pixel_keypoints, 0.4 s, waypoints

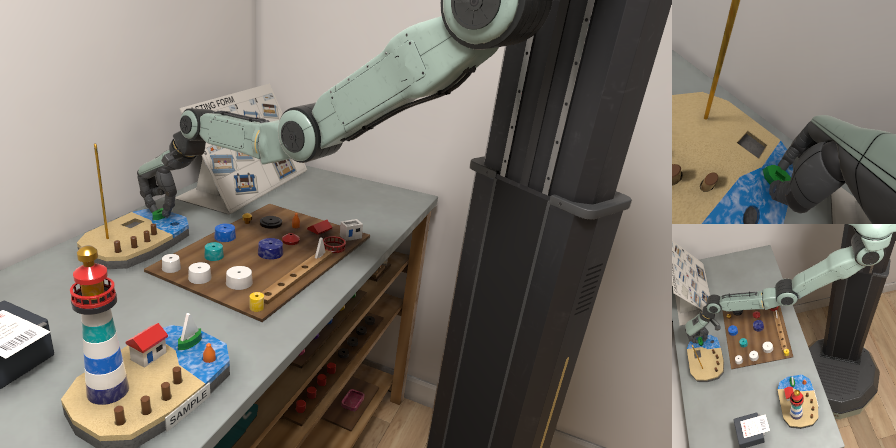R -437 -38 1373, -6 90 43, -89 -24 38, 9, tips 20 36 148, 21 73 150, 8 54 76, -13 52 68. Base. Camera 634, 6 -90 -43

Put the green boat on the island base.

R320408501330479499319474502t500499500i500501500m500499501r500500500 B500500500
